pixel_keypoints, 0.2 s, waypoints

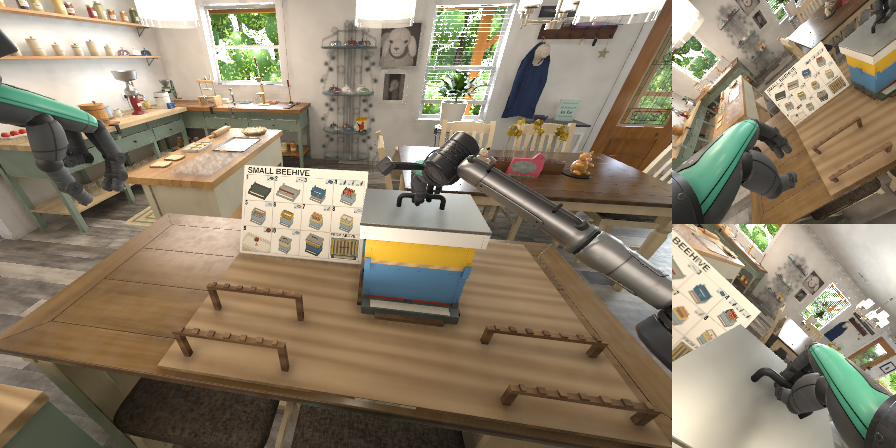R 194 -59 637, 10 64 76, 7 -77 64, 0, tips 15 40 123, 20 49 125, 4 47 123, -13 47 122, -29 52 110. L -326 -49 365, 0 84 54, -16 53 -83, 27, tips 15 -26 124, 23 -67 126, 6 -68 125, -10 -40 66, -21 -39 60. Base. Head 9 32. Camera 1503, 0 -85 -53

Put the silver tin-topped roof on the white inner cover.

R587402502580470498579458505t501524489i499484492m500498499r500500500l502497499 L211300497248455503275436493i500500499m500500500r500500500l500500500 B500500500
